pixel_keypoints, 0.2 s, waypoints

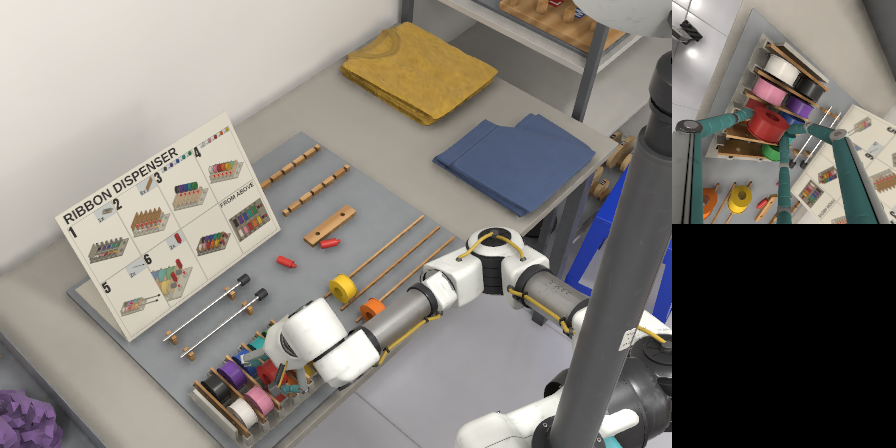R -133 256 1559, -34 33 88, -62 -78 5, 43, tips 0 -60 199, 9 7 200, -10 6 200. Base. Camera 1449, 0 -66 -75

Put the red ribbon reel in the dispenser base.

R446697512438733511419697511t500502500i500499500m501499500 B500500500
